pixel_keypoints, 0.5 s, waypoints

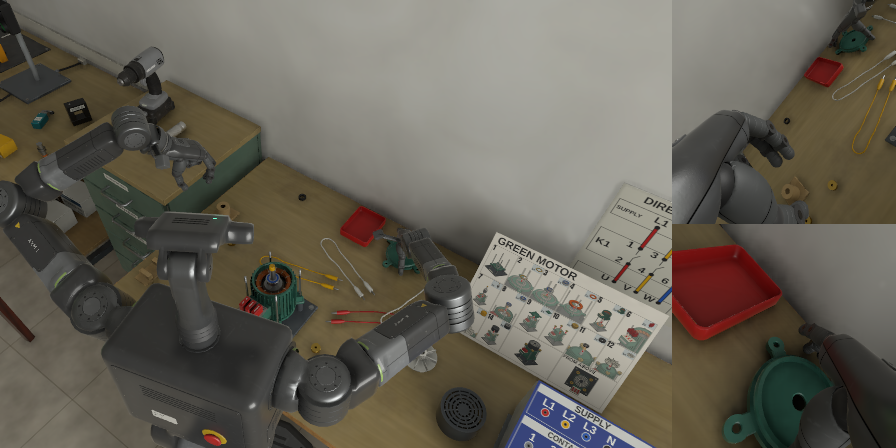R 188 98 1549, -15 65 74, 20 -72 67, 96, tips -2 -9 121, 26 138 103, 4 132 118, -15 130 111, -37 120 88. L -341 -104 1234, -5 66 75, -81 41 -42, 42, tips 15 -18 124, 24 -75 125, 6 -76 126, -10 -40 66, -21 -39 59. Base. Camera 1225, 5 -66 -75

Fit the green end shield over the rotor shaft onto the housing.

R570509501t491503497i500499500m500499500r500500500 L352378500347443499373427501t500501500i500501500r500500500l500500500
